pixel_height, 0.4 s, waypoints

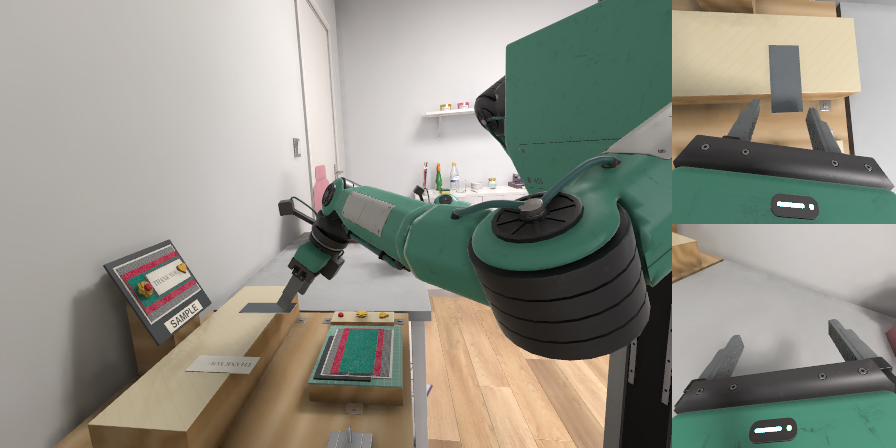R 124 249 1105, -96 28 -2, -14 -38 91, 110. L -97 251 651, -55 81 22, 36 -1 93, 60. Base. Camera 354, -1 19 98, 100 7 0

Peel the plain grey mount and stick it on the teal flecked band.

R381232105500500500500 L284292100499478500500 B500500500
